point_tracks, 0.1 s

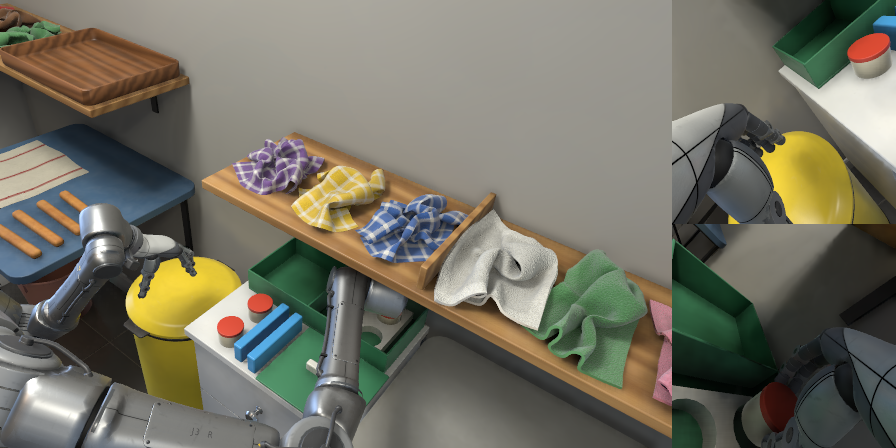R 63 142 1183, 9 48 87, -27 -83 49, 50, tips 13 16 134, 26 81 135, 7 83 135, -11 46 60. L -385 133 1194, -7 80 60, -68 40 -62, 104, tips 9 10 133, 25 -112 135, 6 -113 135, -11 -113 131. Base. Camera 1637, 7 -80 -60
0: (359.9, 263.6, 1.078)
1: (367.3, 299.5, 1.166)
2: (358.0, 272.2, 1.200)
3: (0.013, 0.016, 0.134)
4: (0.026, 0.081, 0.135)
5: (0.007, 0.083, 0.135)
6: (-0.011, 0.046, 0.060)
10: (160.4, 240.3, 1.122)
11: (142.6, 294.1, 1.156)
12: (189.9, 268.7, 1.233)
13: (0.009, 0.010, 0.133)
14: (0.025, -0.112, 0.135)
15: (0.006, -0.113, 0.135)
16: (-0.011, -0.113, 0.131)
base: (0.000, 0.000, 0.000)

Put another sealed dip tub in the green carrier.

0: (361.6, 262.2, 1.089)
1: (366.3, 297.2, 1.176)
2: (359.2, 276.0, 1.205)
3: (0.014, 0.029, 0.133)
4: (0.025, 0.077, 0.134)
5: (0.007, 0.076, 0.134)
6: (-0.011, 0.046, 0.061)
10: (160.3, 240.2, 1.122)
11: (142.5, 294.1, 1.156)
12: (189.9, 268.7, 1.232)
